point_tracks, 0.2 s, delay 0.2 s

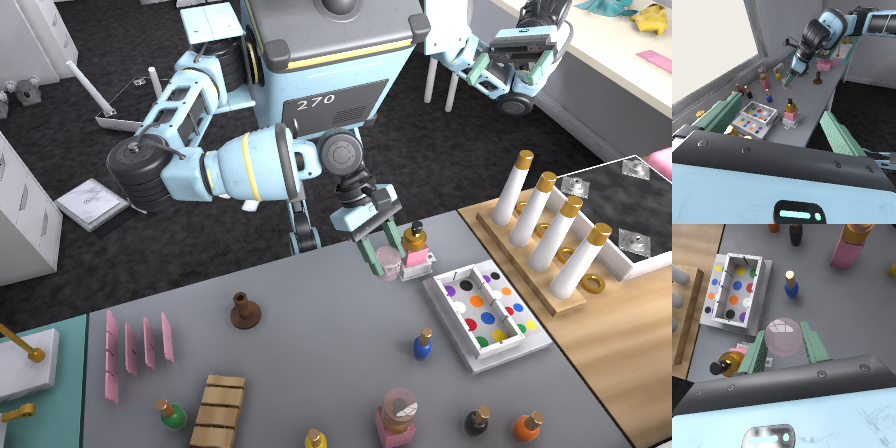R 90 62 730, 41 85 33, -73 52 -44, 45. L 312 -277 789, -58 76 -30, -68 -24 69, 110. Base. Camera 737, -2 -66 -75
0: (359.9, 198.8, 0.691)
1: (399.0, 248.5, 0.744)
2: (373.6, 269.2, 0.716)
10: (527.7, 36.8, 0.825)
11: (468.9, 76.3, 0.834)
12: (534.8, 76.4, 0.744)
base: (0.000, 0.000, 0.000)

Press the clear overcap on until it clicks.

0: (364.2, 152.2, 0.714)
1: (401.5, 201.3, 0.771)
2: (383.9, 218.7, 0.744)
10: (527.7, 36.7, 0.825)
11: (468.9, 76.2, 0.834)
12: (534.8, 76.3, 0.744)
